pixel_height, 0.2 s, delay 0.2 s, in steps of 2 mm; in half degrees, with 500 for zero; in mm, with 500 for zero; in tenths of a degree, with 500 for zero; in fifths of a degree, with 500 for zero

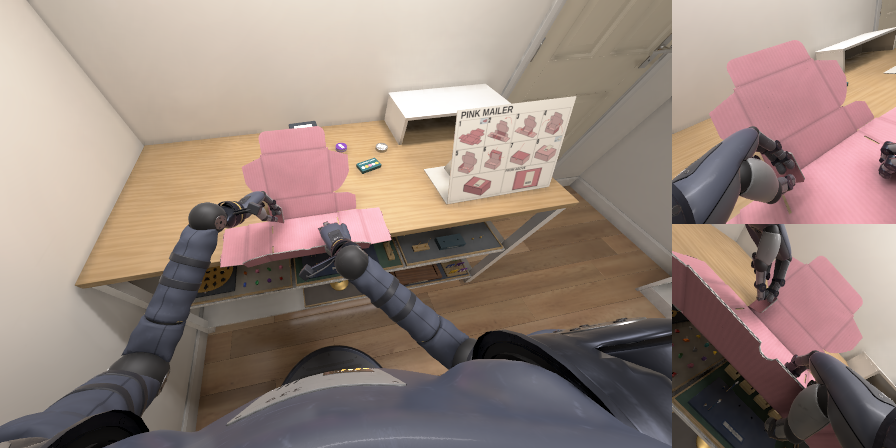R -19 605 352, -1 97 25, -36 -24 90, 59, tips 15 11 125, 23 87 125, 6 84 125, -9 41 64, -21 39 59. L -189 546 424, 38 91 15, -1 16 -99, 5, tips 15 -36 124, 24 -57 126, 6 -57 125, -10 -40 66, -22 -39 60. Base. Head -10 55. Camera 1413, 0 81 58, 100 0 0

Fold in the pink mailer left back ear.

R330246399496500498503t500499499i500497500m500500500l500500500 L259224429497501478501t500500500i500499500m500499501r500500500l500500500 B500500500
